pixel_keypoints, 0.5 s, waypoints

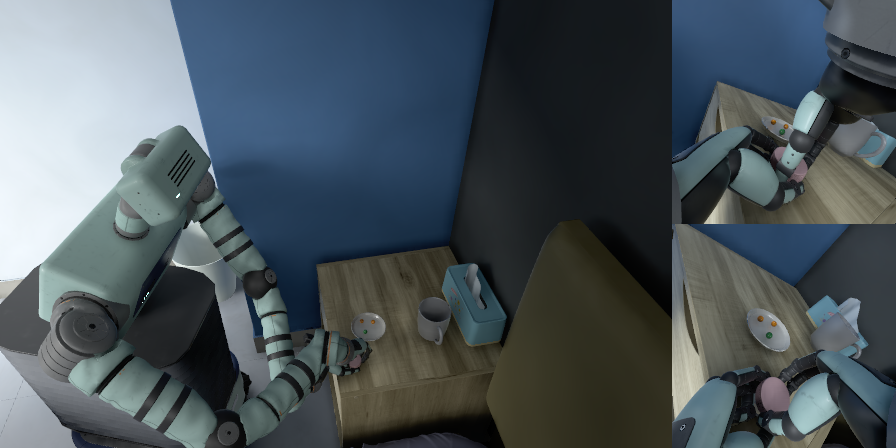R 51 365 1166, 3 75 66, 79 -42 44, 31, tips 16 16 104, 20 62 105, 5 57 104. L 53 376 1176, 96 20 18, 0 65 -76, 12, tips 14 -26 104, 16 -61 105, 5 -38 52. Base. Camera 1546, -3 -76 -65

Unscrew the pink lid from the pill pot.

R518663501512708504524697496t496530490i498484496m500491497 L474698500518714503517703496t502474488i500523492m500500501 B500500500
